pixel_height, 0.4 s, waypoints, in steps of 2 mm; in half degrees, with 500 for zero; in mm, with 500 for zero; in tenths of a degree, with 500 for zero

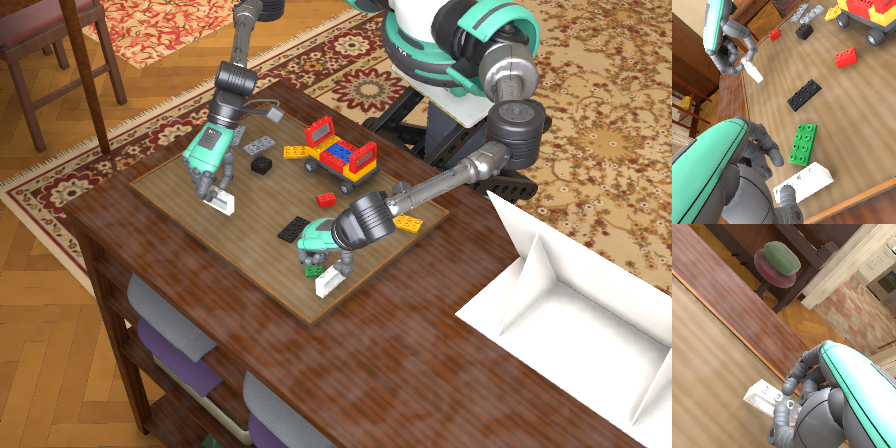R -235 1082 1179, 0 100 -1, -54 -1 -84, 4, tips 18 33 107, 18 59 108, 6 44 66, -10 40 59, -21 40 53. L -23 1087 998, -1 100 -1, 76 0 -65, 12, tips 17 -28 107, 18 -65 108, 7 -44 75, -10 -40 66, -22 -39 59. Base. Camera 1969, -1 70 71, 100 1 0

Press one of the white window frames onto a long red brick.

R256168460502506498496t500506497i501493496m500501496r499502498l500501499 L328265441500500500501t500500500i500500500m500500500r500500500l500500500 B500500500
